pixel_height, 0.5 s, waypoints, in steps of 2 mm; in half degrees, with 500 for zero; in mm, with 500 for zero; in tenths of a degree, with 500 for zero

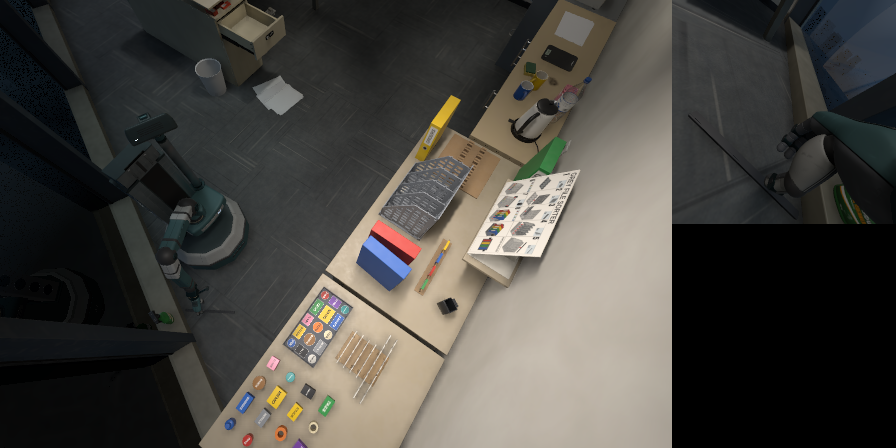R -826 2139 238, -3 100 8, 2 9 -100, 36, tips 15 21 124, 21 72 126, 4 72 125. Base. Camera 2286, 3 93 36, 100 -3 0

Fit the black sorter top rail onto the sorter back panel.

R207310026490507495501t500500500i500500500 B500500500
